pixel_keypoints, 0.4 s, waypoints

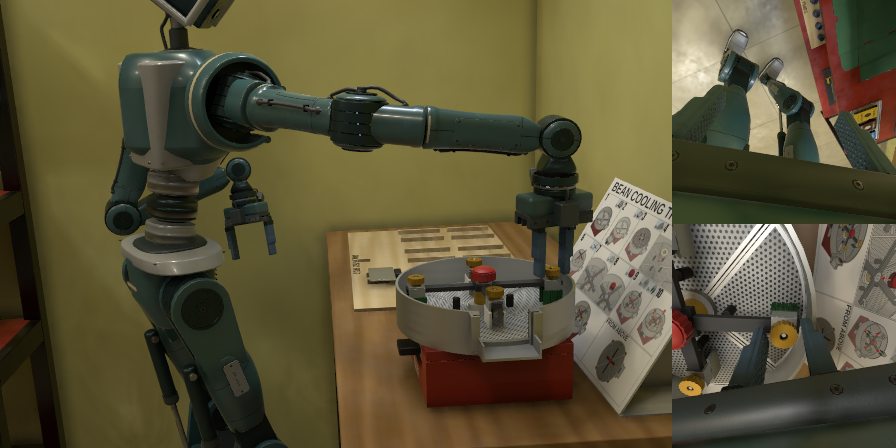R 342 69 1203, 3 97 24, 96 -10 27, 33. L -206 71 1891, 17 98 3, 82 -13 -56, 110. Base. Camera 549, -5 -97 -24

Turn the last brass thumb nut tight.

R716453500708567495718559505 L409470500 B500500500
